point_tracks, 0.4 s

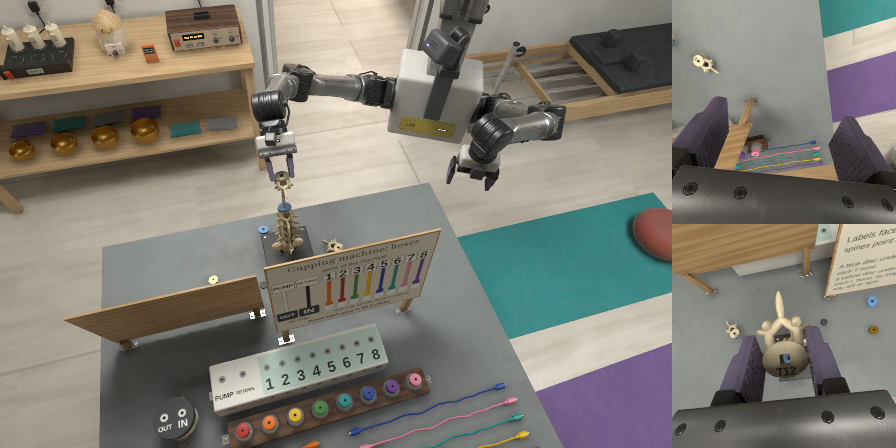R -141 -128 1080, 15 96 23, -96 20 -19, 40. L 361 -121 1133, -5 54 84, 98 18 -5, 94. Base. Camera 1258, 5 -54 -84
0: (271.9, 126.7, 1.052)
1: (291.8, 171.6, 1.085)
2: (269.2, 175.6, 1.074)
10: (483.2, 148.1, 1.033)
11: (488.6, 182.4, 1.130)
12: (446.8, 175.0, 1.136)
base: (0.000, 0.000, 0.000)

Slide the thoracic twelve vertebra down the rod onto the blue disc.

0: (272.1, 131.1, 1.065)
1: (290.1, 175.6, 1.097)
2: (271.6, 179.0, 1.088)
10: (483.2, 148.1, 1.032)
11: (488.6, 182.4, 1.130)
12: (446.8, 175.0, 1.136)
